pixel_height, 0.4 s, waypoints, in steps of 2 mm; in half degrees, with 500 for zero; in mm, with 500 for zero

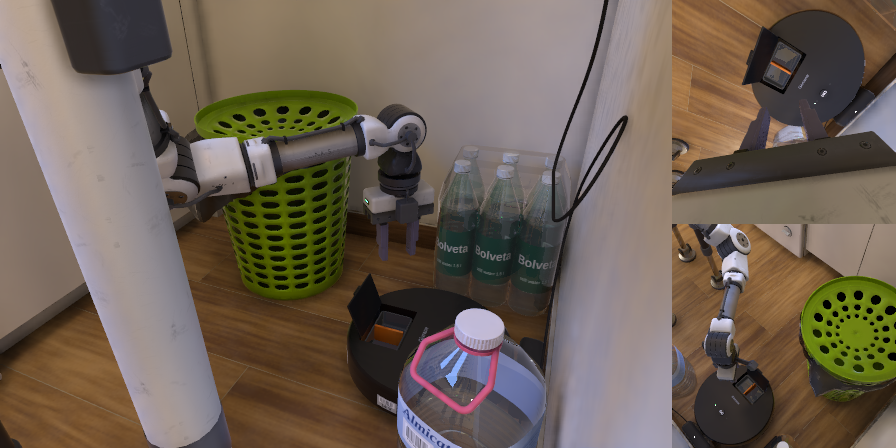R 92 472 740, 0 100 -1, 96 0 29, 42. Camera 745, -2 49 87, 100 4 0

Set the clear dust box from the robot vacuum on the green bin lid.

R392262118500444500500
